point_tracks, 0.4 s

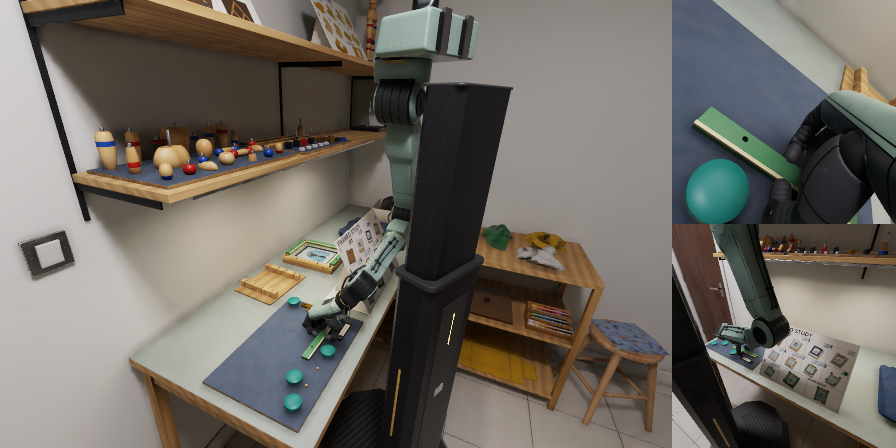R -48 377 1023, -3 93 37, -90 -18 39, 10, tips 23 35 128, 24 75 130, 8 52 84, -13 48 75. Base. Camera 741, 3 -93 -38
0: (320.7, 307.2, 0.979)
1: (324.4, 338.7, 1.017)
2: (316.5, 335.8, 1.029)
3: (0.023, 0.035, 0.128)
4: (0.024, 0.075, 0.130)
5: (0.008, 0.052, 0.084)
6: (-0.013, 0.048, 0.075)
base: (0.000, 0.000, 0.000)

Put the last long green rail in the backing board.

0: (316.4, 297.1, 0.967)
1: (319.5, 328.7, 1.009)
2: (314.1, 326.9, 1.017)
3: (0.022, 0.041, 0.126)
4: (0.025, 0.067, 0.128)
5: (0.008, 0.052, 0.077)
6: (-0.013, 0.049, 0.070)
